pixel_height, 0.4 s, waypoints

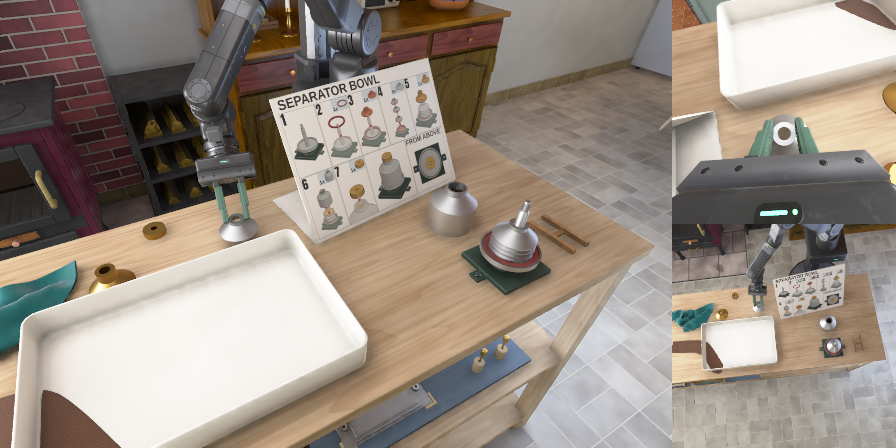R -204 507 633, 21 72 -66, -96 0 -30, 30. Base. Camera 574, 0 64 77, 100 0 0

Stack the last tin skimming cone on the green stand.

R255199166500490499494 B500500500
